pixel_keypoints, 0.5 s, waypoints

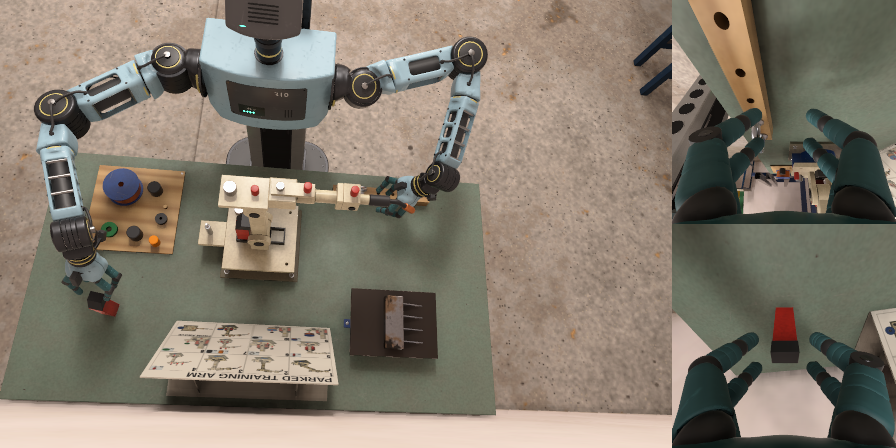R -592 156 1149, -17 61 77, 97 22 3, 52, tips 19 -34 131, 19 34 131, -19 34 131, -19 -33 131. L 143 -67 1367, -59 24 77, -4 94 -33, 45, tips 18 31 131, 19 -31 131, -19 -30 131, -19 30 131. Base. Camera 1325, 11 -33 -94

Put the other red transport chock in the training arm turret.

R253564525253598523276606522t500508500i500493500m500493500r500507500 L577446500547482499547447501t500500500 B500500500
